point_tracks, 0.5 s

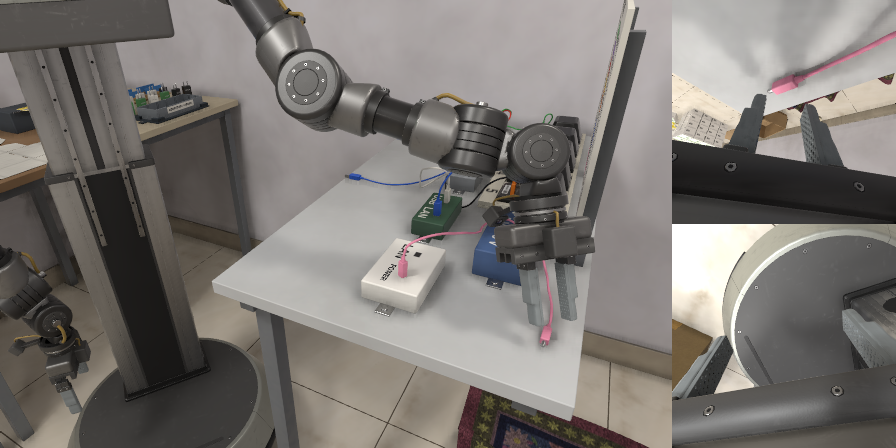R -579 367 1009, 4 88 48, -34 -44 83, 110. L 282 116 585, 13 99 1, 98 -13 15, 36. Base. Camera 1239, -4 -87 -48
0: (60.3, 346.3, 0.952)
1: (74.0, 408.5, 0.955)
2: (81.8, 365.7, 1.063)
10: (539.6, 220.9, 0.584)
11: (570.3, 308.7, 0.590)
12: (531.5, 315.4, 0.581)
base: (0.000, 0.000, 0.000)

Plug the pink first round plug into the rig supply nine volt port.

10: (536.4, 235.8, 0.594)
11: (565.5, 323.0, 0.598)
12: (526.1, 328.6, 0.591)
